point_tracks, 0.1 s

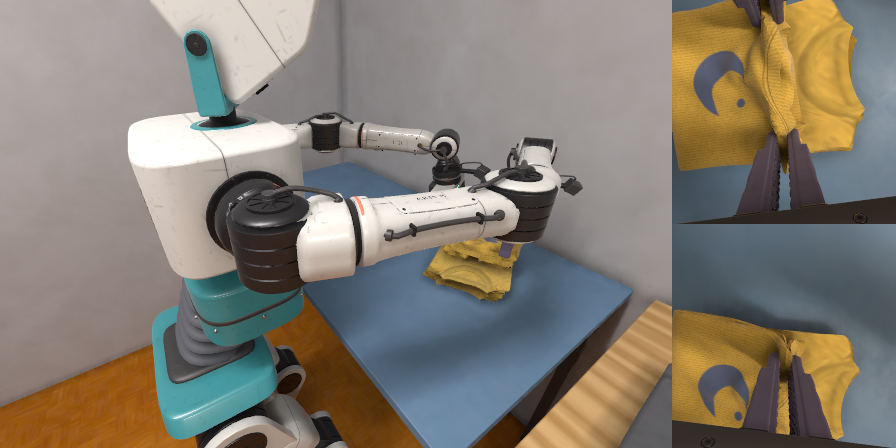R 430 67 766, 10 81 57, -55 52 -65, 10. L 318 32 835, 23 85 47, -55 52 -66, 9. Base. Camera 555, -4 -87 -50
0: (516.6, 209.5, 0.697)
1: (505.9, 246.0, 0.776)
2: (503.7, 252.8, 0.756)
10: (447.8, 195.9, 0.778)
11: (448.7, 237.5, 0.825)
12: (451.8, 231.8, 0.845)
base: (0.000, 0.000, 0.000)

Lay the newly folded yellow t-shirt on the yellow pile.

0: (516.6, 210.7, 0.699)
1: (505.4, 248.9, 0.773)
2: (503.8, 254.1, 0.757)
10: (447.7, 197.0, 0.780)
11: (448.3, 238.6, 0.827)
12: (450.7, 234.3, 0.842)
